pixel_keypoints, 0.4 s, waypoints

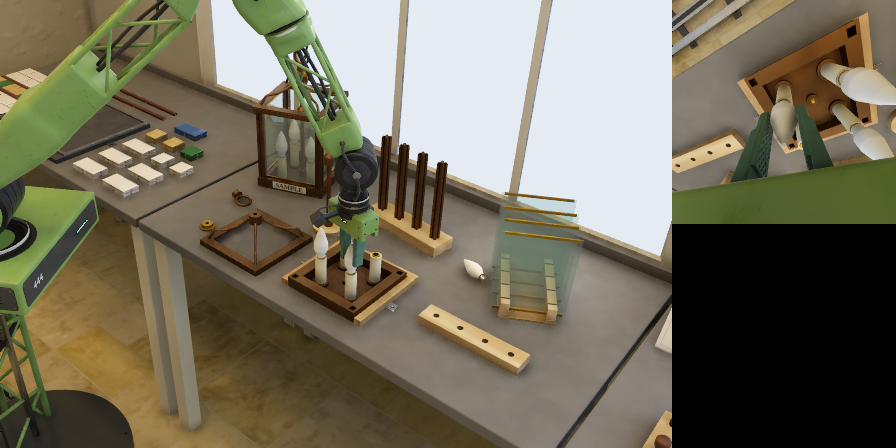R 33 81 1564, -2 84 55, -62 -44 65, 30. Base. Camera 1029, 2 -84 -54

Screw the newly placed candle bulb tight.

R516484500519566495510542505 B500500500
